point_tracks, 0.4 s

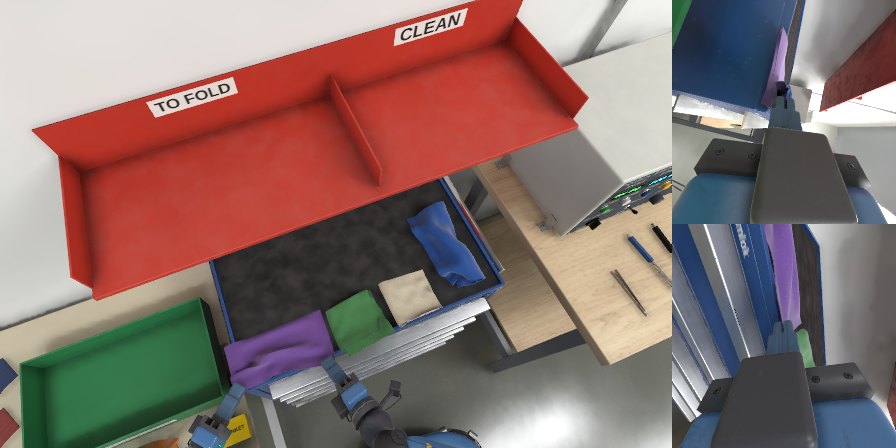R -16 321 924, -56 -50 66, -16 -72 -68, 2. L -218 369 893, 42 -74 52, 4 -55 -83, 2. Base. Camera 991, -2 -44 -90
0: (359.1, 405.0, 0.844)
1: (328.8, 365.4, 0.931)
2: (327.2, 360.8, 0.917)
10: (205.0, 444.9, 0.832)
11: (236.1, 388.2, 0.884)
12: (237.7, 390.3, 0.903)
base: (0.000, 0.000, 0.000)

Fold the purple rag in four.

0: (358.7, 398.7, 0.838)
1: (327.8, 359.7, 0.924)
2: (326.3, 355.3, 0.911)
10: (203.0, 443.8, 0.826)
11: (234.5, 386.9, 0.879)
12: (236.0, 388.8, 0.896)
